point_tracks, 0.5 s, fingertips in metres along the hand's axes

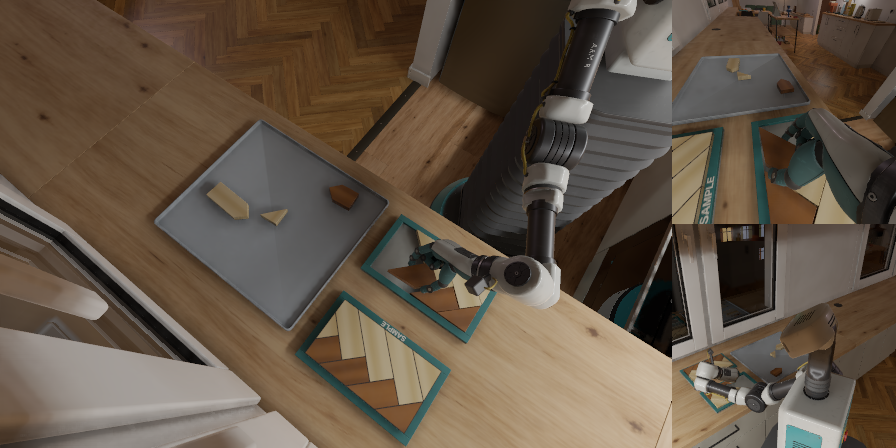R 179 107 812, -51 51 69, -35 -86 37, 31, tips 14 13 125, 15 73 125, 6 45 63, -10 43 56, -22 42 51. Base. Camera 851, -1 -41 -91
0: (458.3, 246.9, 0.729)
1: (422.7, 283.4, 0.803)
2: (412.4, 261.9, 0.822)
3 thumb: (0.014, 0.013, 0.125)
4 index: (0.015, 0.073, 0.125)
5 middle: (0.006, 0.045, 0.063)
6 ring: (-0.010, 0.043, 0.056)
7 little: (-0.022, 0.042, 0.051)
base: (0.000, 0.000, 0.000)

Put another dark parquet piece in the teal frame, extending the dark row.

0: (458.4, 249.1, 0.735)
1: (421.0, 281.3, 0.812)
2: (414.3, 266.1, 0.826)
3 thumb: (0.015, 0.022, 0.124)
4 index: (0.016, 0.064, 0.124)
6 ring: (-0.010, 0.044, 0.056)
7 little: (-0.021, 0.042, 0.051)
